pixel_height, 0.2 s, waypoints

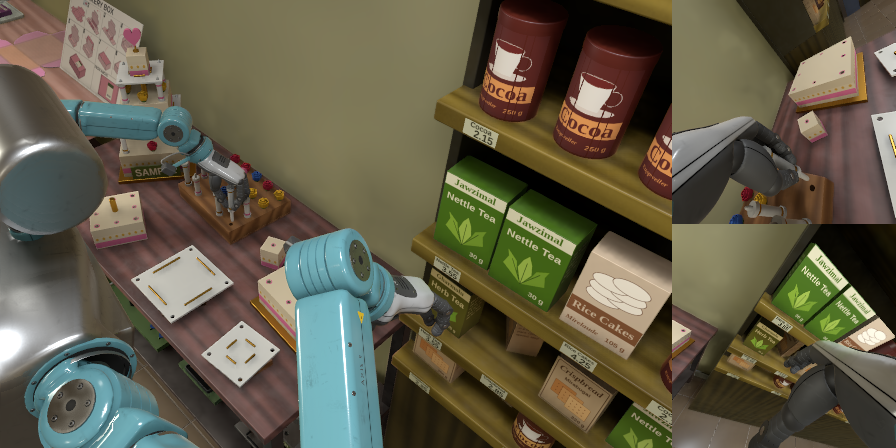R 95 610 440, 0 100 0, 90 0 44, 96, tips 15 -12 123, 21 106 124, 4 106 125. L -216 889 1012, 0 100 0, -100 0 6, 4, tips 15 -36 124, 24 -56 125, 6 -55 125. Base. Camera 1007, 2 68 73, 100 -3 0

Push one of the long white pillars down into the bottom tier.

R393337396500499500500 L257211138500500499496t501491497i499505499m500507497 B500500500
